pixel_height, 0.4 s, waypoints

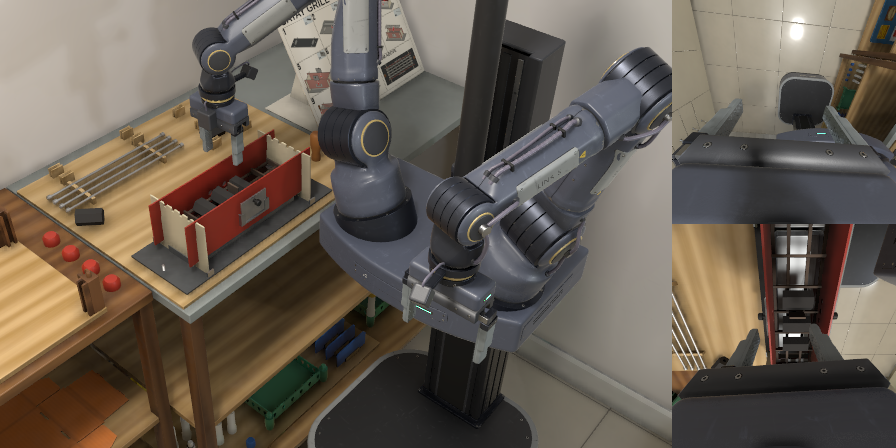R -209 994 1398, 0 100 0, 82 0 -57, 67. L 169 902 833, 0 100 0, -77 0 64, 110. Base. Camera 1178, 1 64 76, 100 -2 0

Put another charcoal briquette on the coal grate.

R148164153500458501501 L442332276500500500500 B500500500
